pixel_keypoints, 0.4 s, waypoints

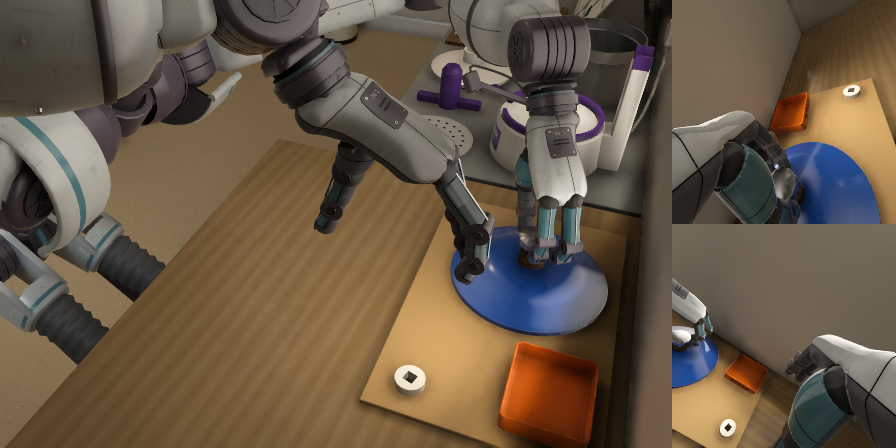R 57 12 626, 1 77 64, 93 23 -29, 119, tips 21 -14 152, 30 130 154, 6 130 155. L 273 19 899, 0 77 64, -16 -63 76, 39, tips 21 -27 153, 31 -86 154, 5 -87 154. Base. Camera 676, -1 -77 -64

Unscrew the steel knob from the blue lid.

R566355500t500500500 L714412500684508490710532509t503473493i499518495m501510497 B500500500
